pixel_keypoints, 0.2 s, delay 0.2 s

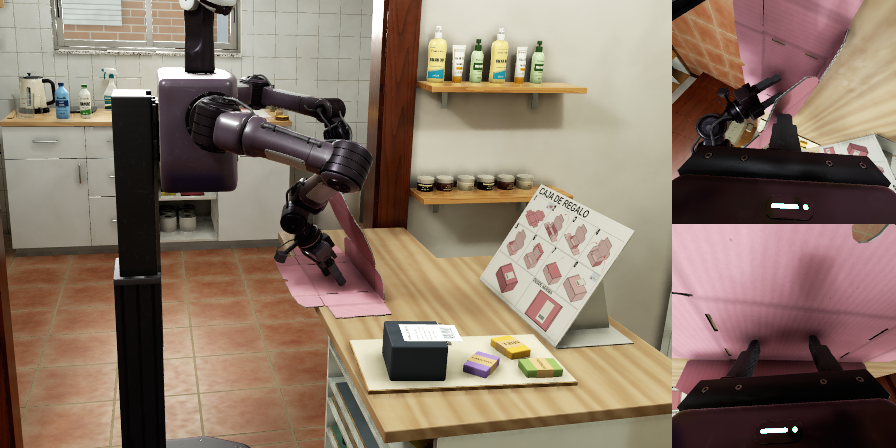R -7 136 1961, 46 73 51, -49 -27 83, 69. L 7 -68 2070, 1 91 -42, 88 19 44, 0. Base. Camera 1583, 4 -96 -29

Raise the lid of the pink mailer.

R474535501506591500488572503 L486417498489475498482473498 B500500500
